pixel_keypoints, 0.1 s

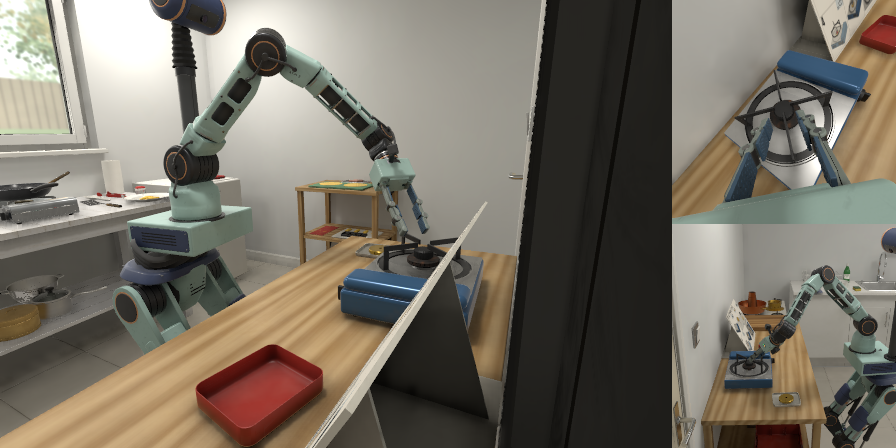R 179 2 851, 24 84 -49, -95 9 -30, 44. Base. Camera 354, -2 -97 -24

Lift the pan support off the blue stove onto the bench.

R560452490585512486569515493 B500500500
